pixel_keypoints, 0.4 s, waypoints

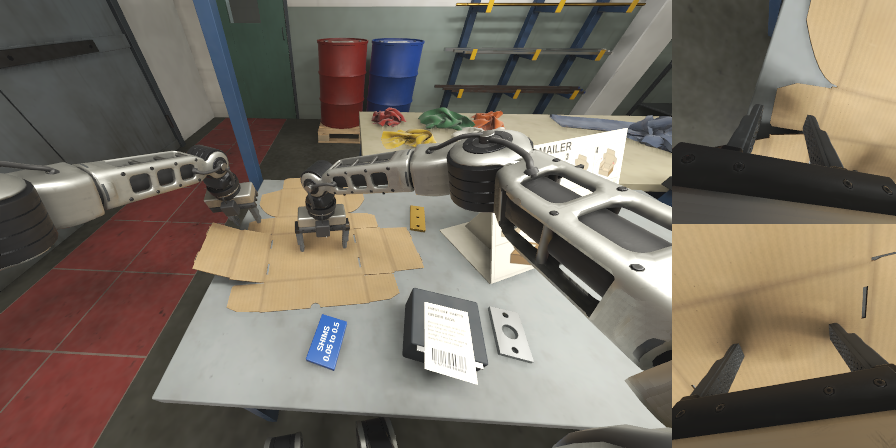R -34 56 609, 0 72 69, 99 -7 7, 104. L -252 -13 639, 7 56 83, 99 -13 0, 50. Base. Head -8 44. Camera 477, 0 -72 -69

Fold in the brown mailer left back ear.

R485484513463535511510531511 L401463542429501536406505536 B500500500 E500499
